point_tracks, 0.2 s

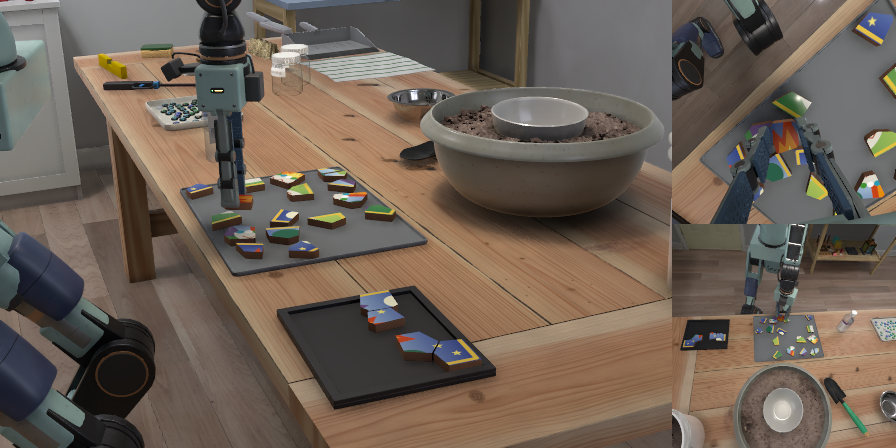R -147 -53 1353, 3 93 37, 11 -37 92, 34. Base. Camera 510, -3 -93 -37
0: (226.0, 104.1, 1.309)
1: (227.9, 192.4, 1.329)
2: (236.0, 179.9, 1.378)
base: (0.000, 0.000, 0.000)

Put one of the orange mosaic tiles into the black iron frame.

0: (241.4, 107.3, 1.272)
1: (239.6, 196.9, 1.296)
2: (255.5, 186.4, 1.335)
